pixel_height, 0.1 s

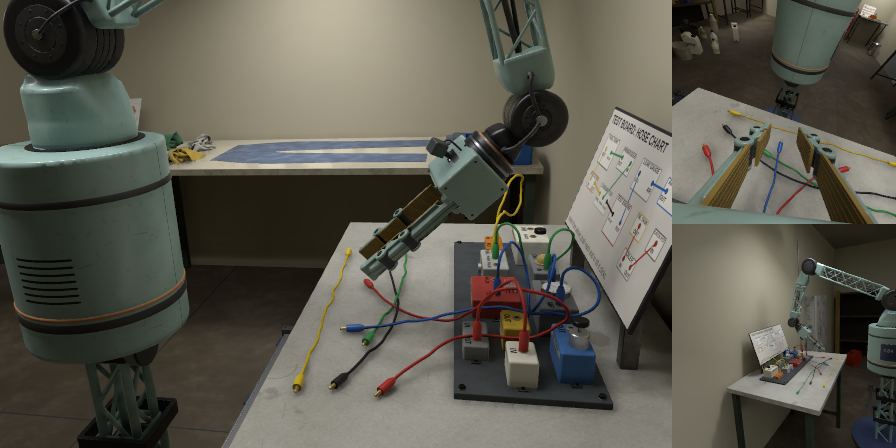R 50 363 923, -74 67 7, 1 -9 100, 52. Base. Camera 501, -2 31 95, 100 5 0

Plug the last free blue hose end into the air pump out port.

R364270110494511511500
